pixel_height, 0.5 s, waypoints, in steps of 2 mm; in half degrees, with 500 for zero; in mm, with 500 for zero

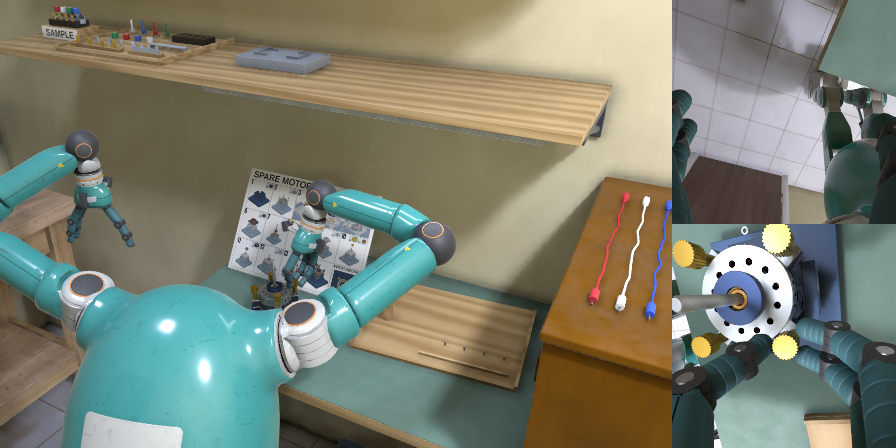R -103 832 1297, -29 95 -6, 54 22 81, 16, tips 0 -17 145, 12 17 146, -12 15 147. L -565 720 1312, 0 100 0, 98 0 -22, 126, tips 0 75 145, 12 -74 147, -12 -74 147. Camera 1815, 0 46 89, 100 0 0

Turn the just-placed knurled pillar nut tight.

R294280491521429504484t500506500i500495500m500494499 L100237547
